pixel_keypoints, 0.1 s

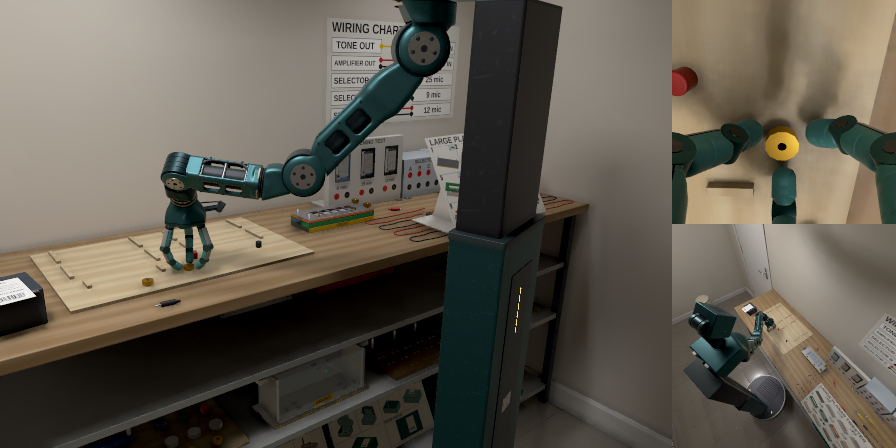R -348 89 1303, -1 96 29, 18 29 -94, 36, tips 0 -26 153, 23 13 152, -23 13 152. Base. Camera 503, 2 -96 -29

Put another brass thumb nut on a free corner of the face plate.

R350486501354551504352565499i500500500m500500500 B500500500
